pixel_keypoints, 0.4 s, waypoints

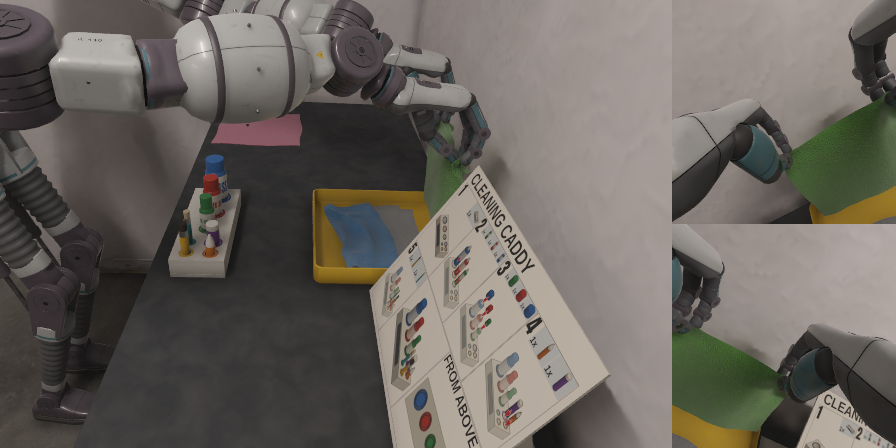R 207 -120 882, 37 77 52, 93 -32 -18, 0, tips 21 54 151, 29 71 153, 6 70 152. L 210 -221 1045, 36 78 51, -93 32 17, 0, tips 25 -51 150, 30 -69 153, 5 -55 151. Base. Camera 611, 6 -84 -54

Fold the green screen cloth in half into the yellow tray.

R595327528607420526618414526t504524489i500483493m500496498 L581278523592360522602354522t500482492i500514494m501504497 B500500500
